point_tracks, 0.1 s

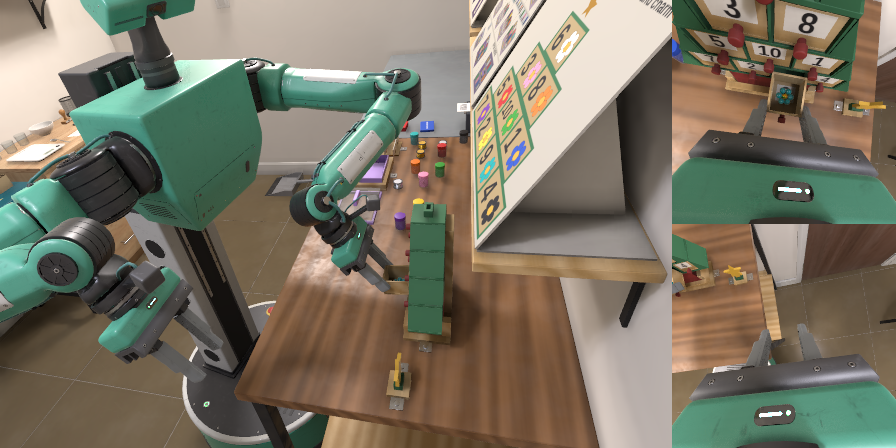R -179 181 563, 61 70 37, -24 61 -76, 40. L 99 104 837, 68 66 32, -24 61 -75, 47. Base. Camera 697, -14 -79 -59
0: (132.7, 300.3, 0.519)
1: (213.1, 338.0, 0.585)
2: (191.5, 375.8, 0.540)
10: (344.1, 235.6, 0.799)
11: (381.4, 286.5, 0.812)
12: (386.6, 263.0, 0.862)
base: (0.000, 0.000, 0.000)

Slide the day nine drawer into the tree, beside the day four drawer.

0: (132.7, 300.2, 0.519)
1: (213.0, 338.1, 0.585)
2: (191.5, 375.8, 0.540)
10: (346.3, 236.2, 0.798)
11: (384.0, 285.3, 0.815)
12: (388.3, 265.2, 0.858)
